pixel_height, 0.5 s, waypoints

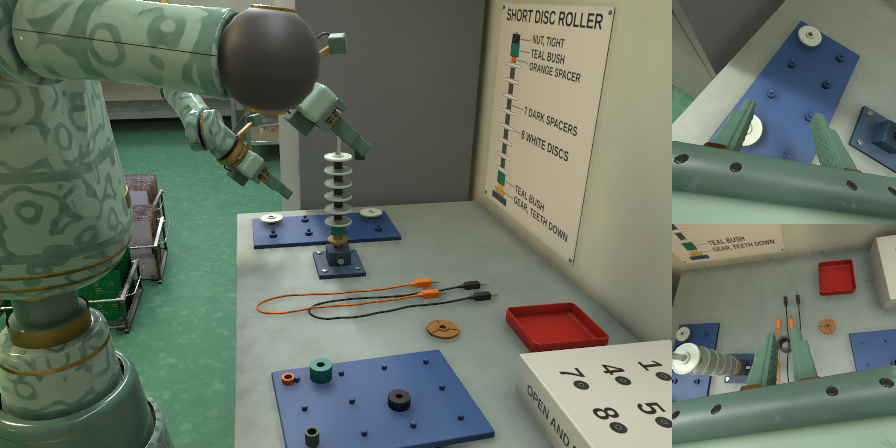R 34 214 865, 68 69 23, 32 -1 -95, 16. L -125 394 1202, 64 69 35, 49 -1 -87, 63. Base. Camera 501, 0 37 93, 100 0 0

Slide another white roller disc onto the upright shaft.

R341079366500474500495 L269199067500492501500
